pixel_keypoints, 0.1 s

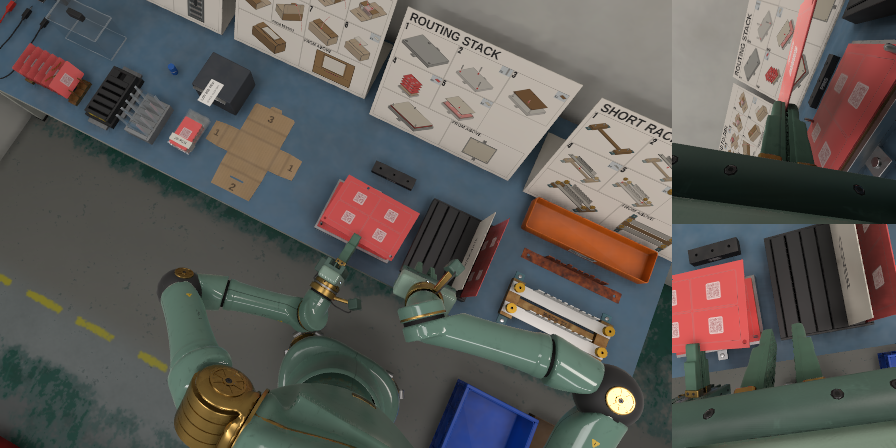R 189 100 905, 20 -30 93, 90 42 -6, 17. L 47 37 1016, 53 -83 15, 10 24 97, 1. Base. Camera 1101, 0 -20 -98

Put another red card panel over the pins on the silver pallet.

R582608525577564521592575520 L494585508517522514516519521 B500500500
